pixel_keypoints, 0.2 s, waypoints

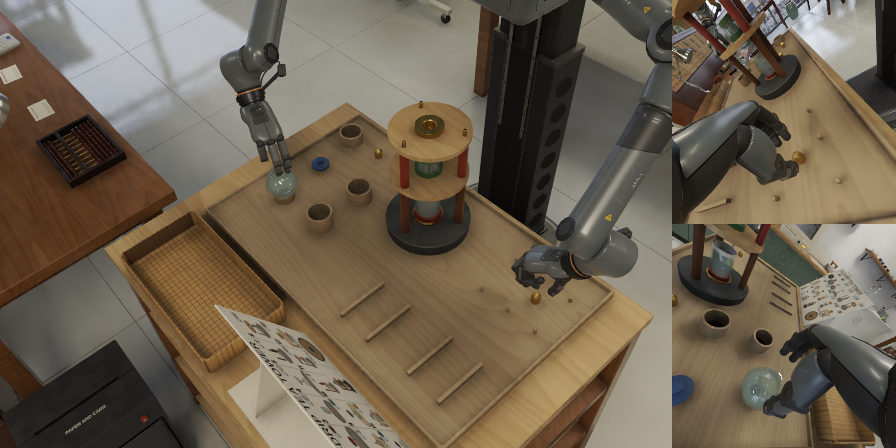R -136 -154 1516, 10 66 74, 36 67 -65, 72, tips 17 2 124, 28 90 125, 6 91 125, -13 40 67. L 407 119 1314, 9 65 75, 77 44 -47, 33, tips 17 -22 124, 26 -72 125, 6 -71 125, -13 -40 67. Base. Camera 1173, -9 -65 -75

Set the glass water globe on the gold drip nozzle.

R432346507435390505446423508t500504500i500495500m500495500r500500499 L711531500713596501691579499t500500500i500501499m500500500r500500499 B500500500
